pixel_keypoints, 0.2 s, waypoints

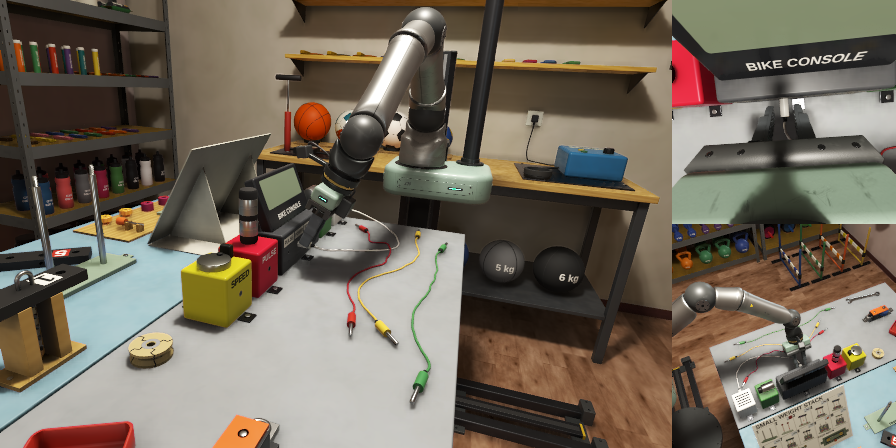R -53 26 829, -44 80 40, 30 -29 91, 27. Base. Camera 347, 5 -95 -32

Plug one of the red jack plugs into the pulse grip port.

R503431487472515482479504484 B500500500
